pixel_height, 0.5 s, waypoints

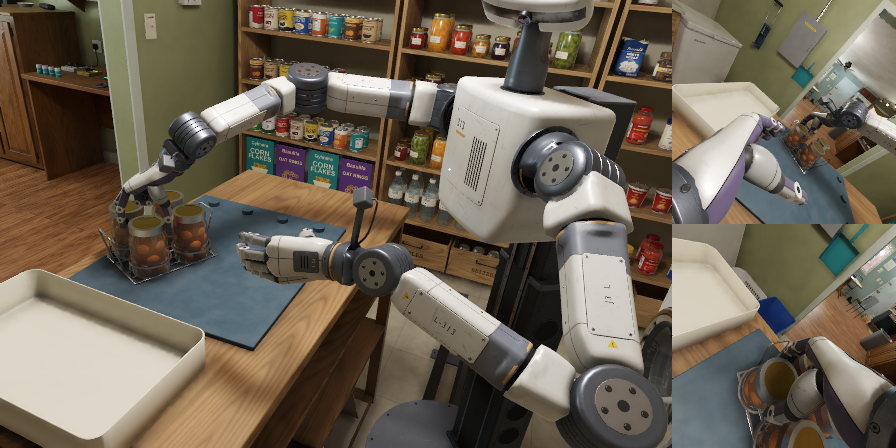R -364 488 908, 0 100 -1, -100 0 3, 80, tips 15 -1 125, 23 94 126, 6 95 126, -10 40 66, -21 39 60. L -70 396 720, -36 26 90, 93 0 37, 96, tips 15 9 124, 21 -102 125, 4 -102 126, -13 -103 122, -28 -101 104. Base. Camera 623, 4 45 89, 100 -8 0

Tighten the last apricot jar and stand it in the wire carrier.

R146206171500500500500t500499500i500500500m500501500r500500500l500501499 L275235227500500500501t500500501i500500501m500500500r500500500l500500500 B500500500
